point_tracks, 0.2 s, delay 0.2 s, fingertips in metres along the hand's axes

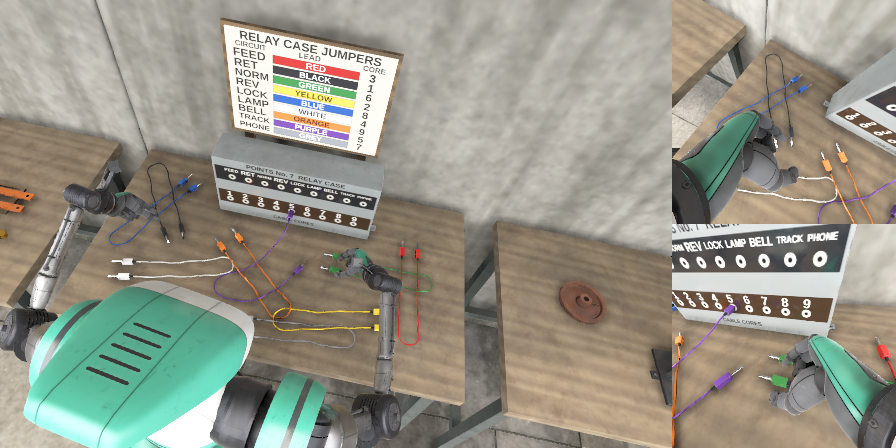R 11 132 1337, -71 31 64, 20 -78 60, 27, tips 14 18 124, 15 76 125, 6 43 74, -10 40 66, -21 39 59. L -526 -28 1236, 66 45 60, 48 36 -80, 27, tips 14 -17 124, 15 -76 126, 6 -43 74, -10 -40 66, -21 -39 60. Base. Camera 2055, 11 -59 -80
0: (367.7, 255.4, 1.261)
1: (337.2, 271.7, 1.323)
2: (340.1, 259.1, 1.351)
3 thumb: (0.014, 0.018, 0.124)
4 index: (0.015, 0.076, 0.125)
5 middle: (0.006, 0.043, 0.074)
6 ring: (-0.010, 0.040, 0.066)
7 little: (-0.021, 0.039, 0.059)
10: (112.0, 192.9, 1.163)
11: (153.7, 216.1, 1.217)
12: (151.4, 210.4, 1.255)
13 thumb: (0.014, -0.017, 0.124)
14 index: (0.015, -0.076, 0.126)
15 middle: (0.006, -0.043, 0.074)
16 ring: (-0.010, -0.040, 0.066)
17 little: (-0.021, -0.039, 0.060)
base: (0.000, 0.000, 0.000)

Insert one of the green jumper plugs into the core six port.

0: (365.6, 256.7, 1.287)
1: (336.5, 270.4, 1.355)
2: (338.2, 263.0, 1.372)
3 thumb: (0.015, 0.032, 0.124)
4 index: (0.015, 0.064, 0.125)
5 middle: (0.006, 0.043, 0.075)
6 ring: (-0.010, 0.040, 0.067)
7 little: (-0.021, 0.039, 0.060)
10: (112.0, 192.9, 1.163)
11: (153.8, 216.1, 1.217)
12: (151.4, 210.5, 1.255)
13 thumb: (0.015, -0.017, 0.124)
14 index: (0.016, -0.075, 0.125)
15 middle: (0.006, -0.043, 0.073)
17 little: (-0.022, -0.039, 0.059)
